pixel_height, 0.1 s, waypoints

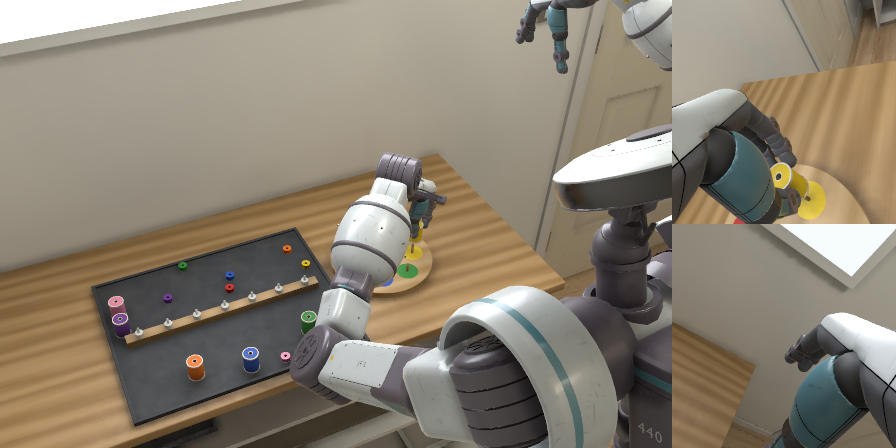R 439 741 1453, 0 100 0, -37 0 93, 119, tips 21 -14 152, 30 130 154, 6 130 155. L 202 1165 1382, -1 100 0, -40 -1 -92, 24, tips 22 -36 153, 34 -79 154, 9 -82 154. Camera 1272, 0 64 77, 100 -1 0

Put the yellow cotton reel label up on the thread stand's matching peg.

R541049531500501500500t500500500 L416225107500500500485t500484496i499505499m499510496
